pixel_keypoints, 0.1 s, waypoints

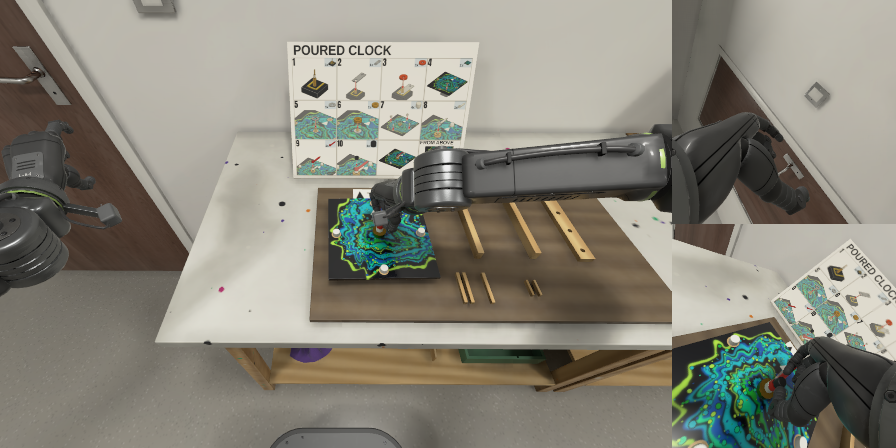R 88 -5 554, 1 64 77, -35 -72 60, 9, tips 14 24 90, 14 55 92, 5 36 62, -8 35 54, -18 33 49. L -405 -108 457, -28 -23 93, 20 94 28, 45, tips 13 0 102, 13 -79 103, 5 -37 62, -8 -34 55, -18 -33 51. Base. Head 0 50. Camera 498, 0 -64 -77

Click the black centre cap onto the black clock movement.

R553416486549501485540481492t500500500i500499500m500501500r500500501l500500502 L188396501252425499235367503t501499500i501500500m500500501r500500500l500500500 B500500500 E502495
